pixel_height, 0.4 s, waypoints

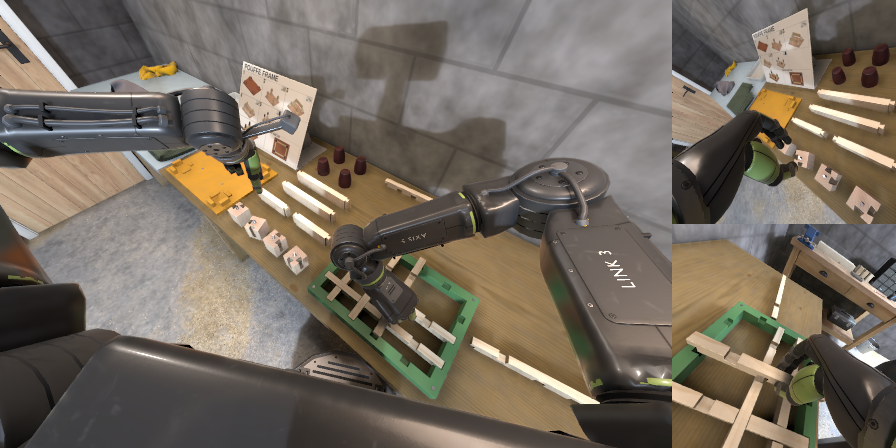R 140 527 170, 14 98 11, 75 -4 -66, 14, tips 13 34 125, 20 62 126, 4 63 125, -10 40 67, -21 39 59. L -179 347 384, 0 100 0, 33 0 -95, 28, tips 15 -25 125, 23 -68 126, 7 -68 126, -10 -40 66, -22 -39 60. Base. Camera 601, 0 80 60, 100 0 0

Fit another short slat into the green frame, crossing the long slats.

R394302070499501501487t501512497i500494498m500494498r499500500l499500500 L256181254500500500501t500500500i500500500m500500500r500500500l500500500 B500500500
